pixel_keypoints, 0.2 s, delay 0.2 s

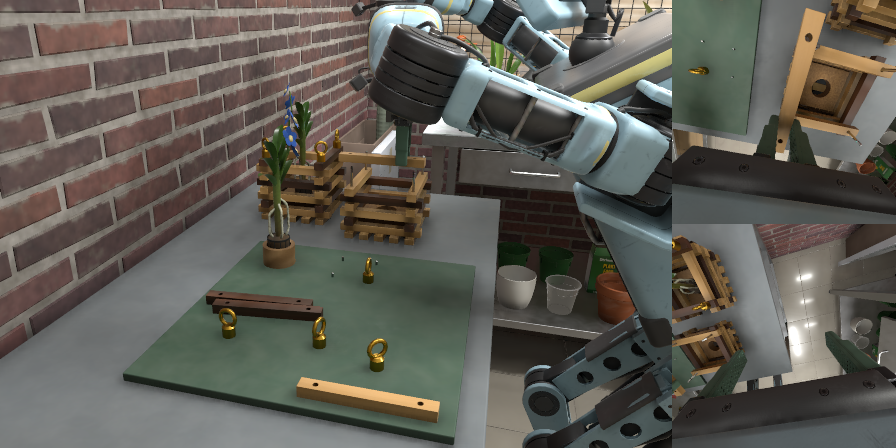R 125 -365 1332, 0 93 36, 29 -35 89, 110. L 121 -121 1028, 0 93 36, 28 -35 90, 17. Base. Camera 433, 0 -93 -36

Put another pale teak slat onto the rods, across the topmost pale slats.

R554188500 L569304516567400508565403523 B500500500
